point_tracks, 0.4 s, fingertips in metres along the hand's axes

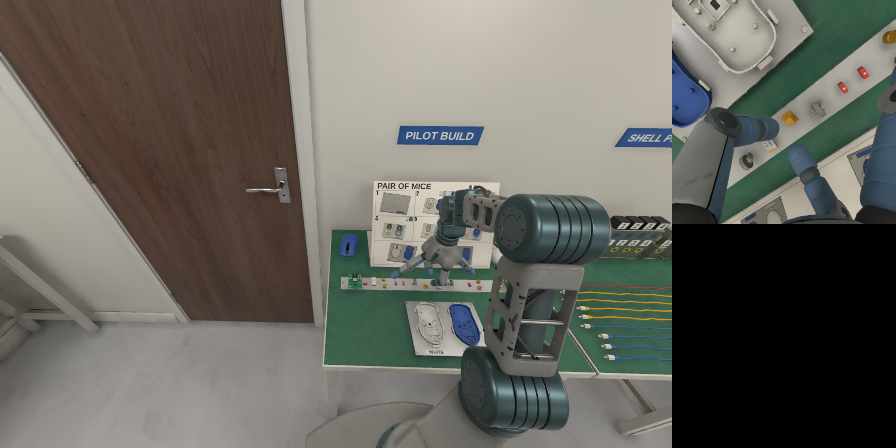R 303 165 805, 0 77 64, -6 -64 77, 20, tips 0 -20 157, 123 0 140, 0 20 157, -123 0 140. Base. Camera 708, 0 -76 -64
0: (441.3, 248.5, 0.728)
1: (433.5, 280.4, 0.789)
2: (429.1, 270.2, 0.820)
3 thumb: (0.000, -0.020, 0.157)
4 index: (0.123, 0.000, 0.140)
5 middle: (0.000, 0.020, 0.157)
6 ring: (-0.123, 0.000, 0.140)
base: (0.000, 0.000, 0.000)

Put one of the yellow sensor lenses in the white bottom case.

0: (439.9, 249.4, 0.734)
1: (431.9, 280.8, 0.796)
2: (428.2, 271.0, 0.826)
3 thumb: (0.000, -0.019, 0.157)
4 index: (0.122, 0.000, 0.139)
5 middle: (0.000, 0.019, 0.157)
6 ring: (-0.122, 0.000, 0.139)
